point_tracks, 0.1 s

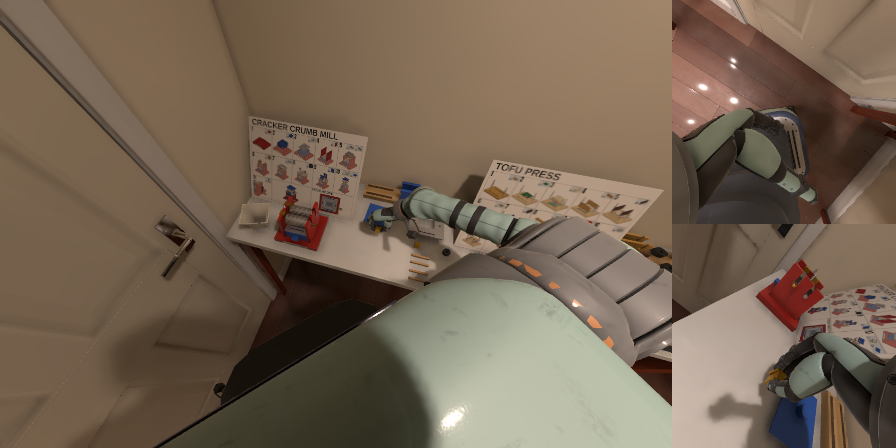R 142 17 760, 1 54 84, -92 -32 21, 12, tips 12 27 104, 18 51 105, 3 52 105. L -261 527 784, 34 -39 85, 25 -84 -48, 81, tips 13 10 103, 18 -89 104, 3 -90 105. Base. Head -29 57. Camera 1563, 0 -54 -84
0: (383.1, 206.6, 0.659)
1: (381.6, 229.4, 0.756)
2: (372.4, 226.3, 0.763)
3: (0.012, 0.027, 0.104)
4: (0.018, 0.051, 0.105)
5: (0.003, 0.052, 0.105)
10: (235.7, 411.4, 0.682)
11: (261.7, 365.8, 0.760)
12: (259.1, 380.5, 0.809)
13: (0.013, 0.010, 0.103)
14: (0.018, -0.089, 0.104)
15: (0.003, -0.090, 0.105)
base: (0.000, 0.000, 0.000)
head: (-0.499, 0.999)

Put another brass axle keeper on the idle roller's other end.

0: (368.0, 199.9, 0.646)
1: (366.7, 223.4, 0.745)
2: (360.9, 221.6, 0.749)
3: (0.014, 0.042, 0.099)
4: (0.017, 0.041, 0.102)
5: (0.004, 0.048, 0.103)
10: (235.7, 411.3, 0.682)
11: (261.7, 365.7, 0.760)
12: (259.1, 380.4, 0.809)
